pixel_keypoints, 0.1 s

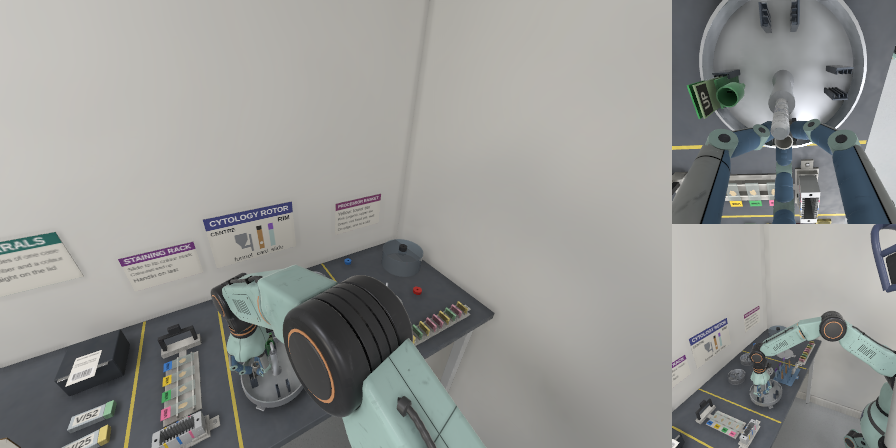R -207 366 653, 1 87 50, -7 50 -86, 14, tips 0 -15 146, 13 8 146, -13 7 146. Base. Head -5 30. Camera 720, 0 -87 -49

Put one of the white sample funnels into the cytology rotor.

R411666500420705490418716509t500503498i496497498m504498498
